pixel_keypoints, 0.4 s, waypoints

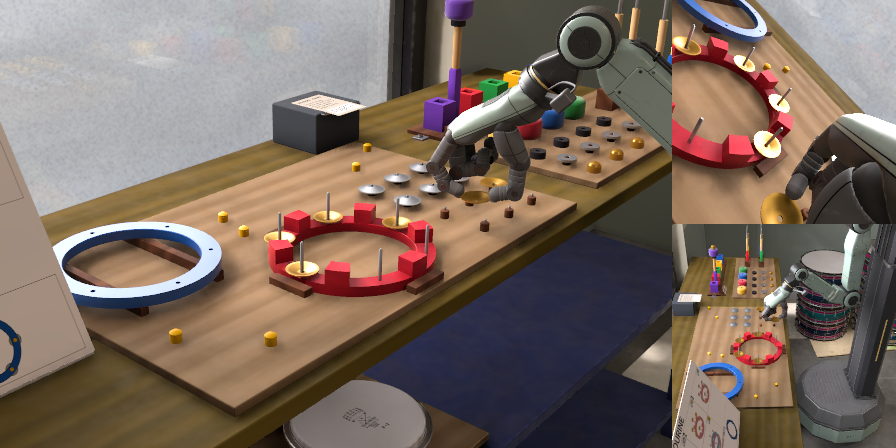R 193 -34 1274, 0 92 40, -93 -15 33, 19, tips 23 30 128, 23 82 131, 8 53 79, -13 50 70. Camera 1320, 1 -92 -40

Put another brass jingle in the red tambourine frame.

R578365404582504408566498408t500502499i500496498m500500500r500500500
